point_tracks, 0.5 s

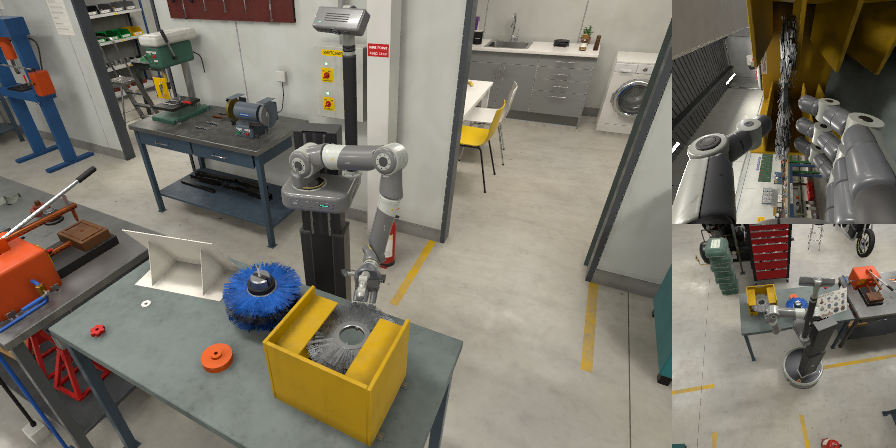R 86 268 1445, -23 54 -81, 4 84 54, 30, tips 0 -28 175, 30 26 178, 0 26 178, -30 26 178. Base. Camera 1192, -4 -83 -55
0: (366.2, 278.5, 1.542)
1: (360.0, 295.6, 1.431)
2: (360.1, 306.3, 1.458)
3: (0.000, -0.028, 0.175)
4: (0.030, 0.026, 0.178)
5: (0.000, 0.026, 0.178)
6: (-0.030, 0.026, 0.178)
base: (0.000, 0.000, 0.000)

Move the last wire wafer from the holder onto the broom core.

0: (365.5, 281.4, 1.529)
1: (359.2, 298.8, 1.418)
2: (359.4, 309.7, 1.446)
4: (0.030, 0.026, 0.177)
5: (0.000, 0.025, 0.177)
